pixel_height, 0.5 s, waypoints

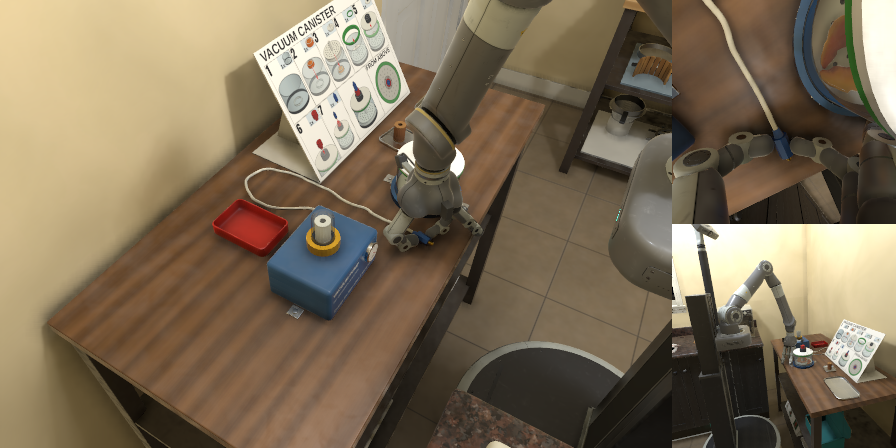R 170 772 681, 4 100 2, 90 -4 42, 18, tips 0 -24 157, 30 113 167, 0 17 158, -30 110 169. Base. Camera 776, 0 73 68, 100 0 0

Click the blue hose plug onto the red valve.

R421239001499499502484t500505499i500496503m500495499r500498501 B500500500
